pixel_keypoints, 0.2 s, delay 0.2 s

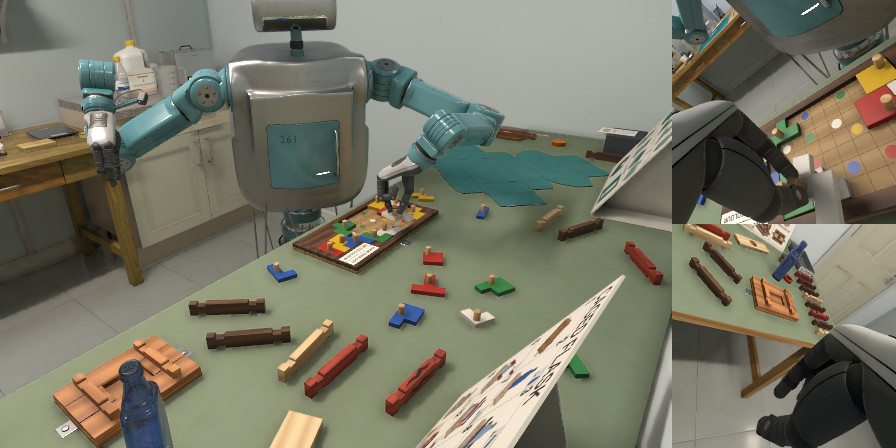R -476 -100 1009, 3 90 43, 20 42 -89, 12, tips 15 28 125, 15 65 126, 7 43 74. L 137 -38 1105, 2 90 43, 93 14 -34, 2, tips 15 -33 125, 16 -56 126, 6 -44 69. Base. Camera 1310, -3 -90 -43

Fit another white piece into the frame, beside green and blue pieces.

R266346500281424503278434497t500500499i500500500m500500500 L538400508538474506535472510t501495499i501504499m500500500 B500500500
